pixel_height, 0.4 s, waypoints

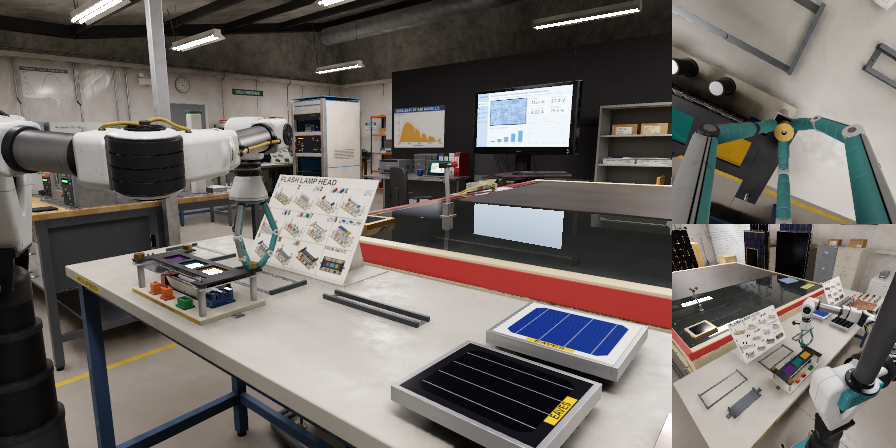R -198 276 1023, 0 100 0, 68 0 -73, 19, tips 0 -16 198, 14 8 199, -13 7 198. Base. Camera 374, 0 18 98, 100 2 0

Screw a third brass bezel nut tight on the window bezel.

R251263099499585500509t500528489i464479481m535482482 B500500500
